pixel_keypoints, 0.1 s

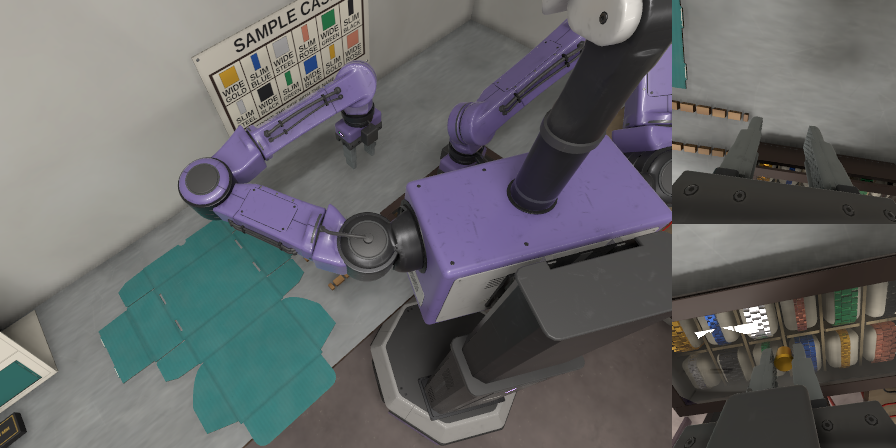R 281 -86 894, 10 50 86, 76 -59 26, 21. L 59 -164 898, 10 50 86, 76 -59 26, 47. Base. Camera 846, -10 -50 -86

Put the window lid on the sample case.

R625397506613450508619442502 L521341500 B500500500
